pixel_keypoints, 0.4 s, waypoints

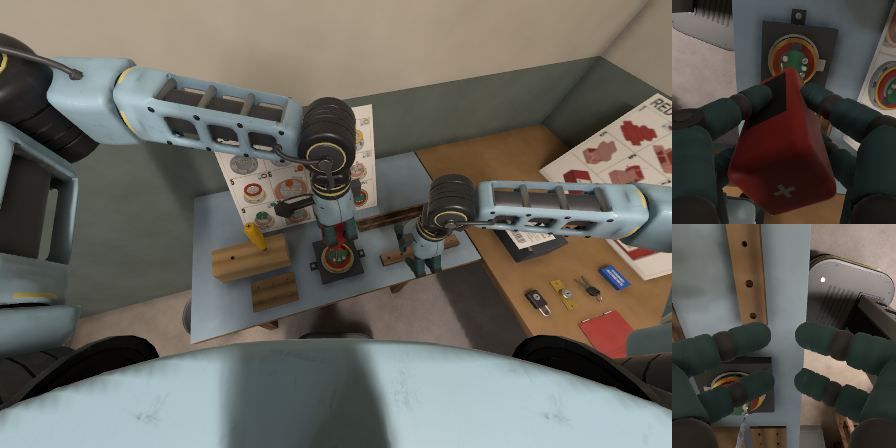R 181 76 554, 0 50 87, 27 84 -48, 13, tips 19 -15 109, 19 14 109, -19 15 109, -19 -14 109. L -5 9 463, 2 50 86, -36 -80 48, 17, tips 20 18 129, 19 -16 129, -19 -20 129, -19 23 130. Base. Head 0 60. Camera 633, 0 -50 -87

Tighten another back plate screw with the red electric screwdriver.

R591511500571538497575553503t500499501i500500500m500500500r500500500 L494457522494502511498516527t498489496i503520491m502529485r502468484 B500500500
